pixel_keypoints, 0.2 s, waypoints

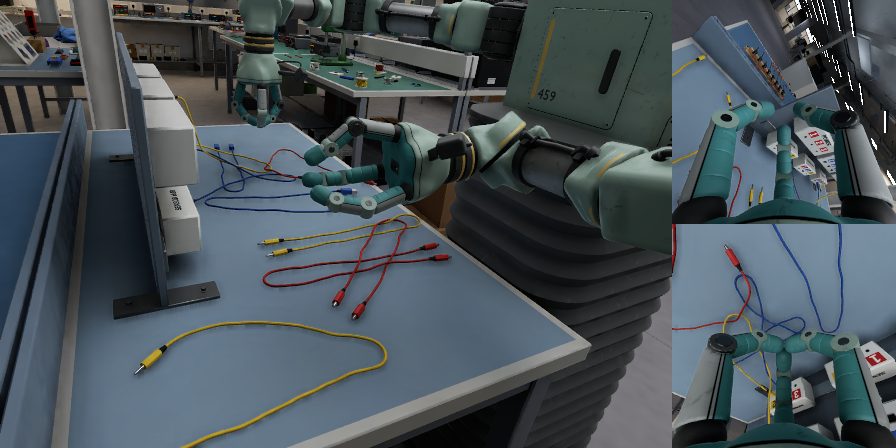R -165 -210 913, -8 89 45, -70 27 -66, 3, tips 0 -9 133, 8 5 132, -8 5 132. L -19 -53 469, -95 16 -25, -2 -88 -48, 26, tips 0 21 147, 18 -11 147, -19 -11 147. Base. Camera 384, 8 -89 -46

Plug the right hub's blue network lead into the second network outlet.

R403286512410371512398373510t500500500i500500500m500500500 L580407499481395497483459502i500500500m500500500 B500500500
